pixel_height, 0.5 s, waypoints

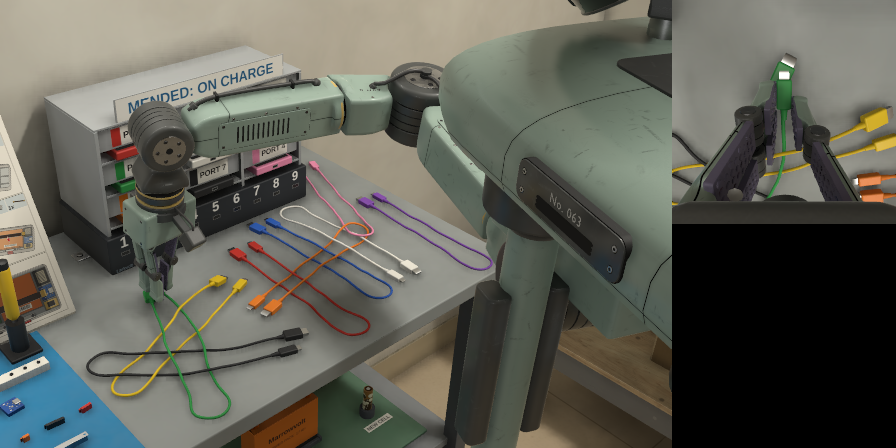R -237 693 972, -12 99 12, 69 0 72, 12. Base. Camera 737, 1 52 85, 100 -2 0

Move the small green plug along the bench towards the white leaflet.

R125302033499407501488 B500500500
